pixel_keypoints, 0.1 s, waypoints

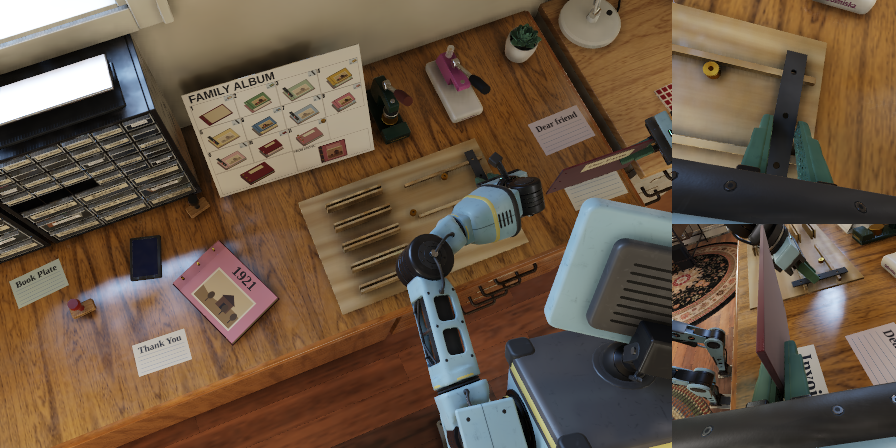R 682 -157 1418, -82 42 38, -31 -90 31, 4. L 380 -112 1523, -21 -24 95, 93 -34 11, 23. Base. Camera 1435, 0 -32 -95

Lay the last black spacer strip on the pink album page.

R831385498780421493777412493 L671434466655418468641424469 B500500500
